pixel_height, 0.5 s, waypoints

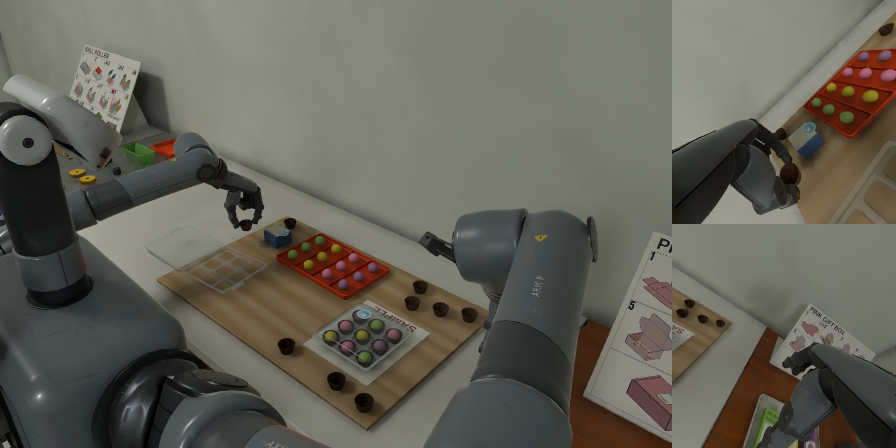R 230 508 583, -1 100 -1, 81 1 59, 96, tips 17 -13 122, 29 106 123, 6 107 125, -18 107 121. L -222 674 1225, -1 100 0, -80 -1 -60, 17, tips 16 -22 124, 25 -66 125, 6 -44 72, -13 -41 64. Camera 750, 0 49 87, 100 1 0

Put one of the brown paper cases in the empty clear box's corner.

R515342242500500500500 L224234072499534500485t501497499i500503499m500500500r500500500
